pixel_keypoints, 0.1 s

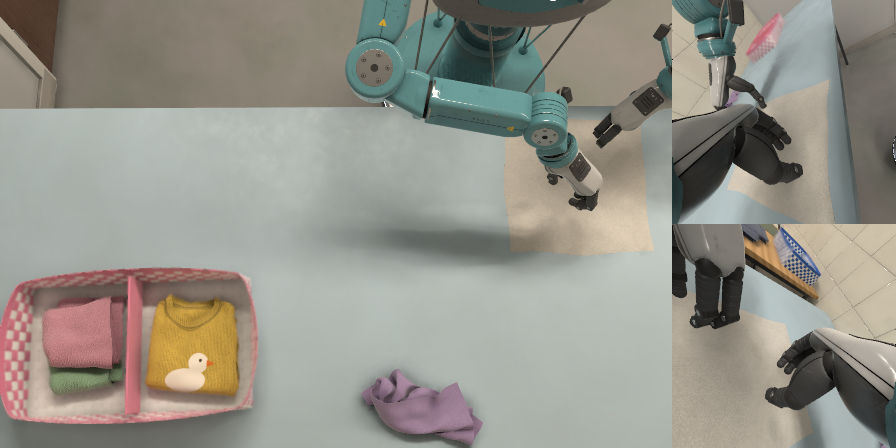R 422 -65 1250, 0 23 97, 78 60 -15, 35, tips 15 22 124, 21 72 125, 4 71 125. L 519 -181 1283, 0 23 97, 79 -59 14, 34, tips 15 -22 125, 21 -71 126, 4 -71 125. Base. Camera 2042, 0 -23 -97

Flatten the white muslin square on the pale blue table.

R755431498718448498748472498t500500500i500500500m500500500 L794317501780344501754366501t500500500i500500500m500500500
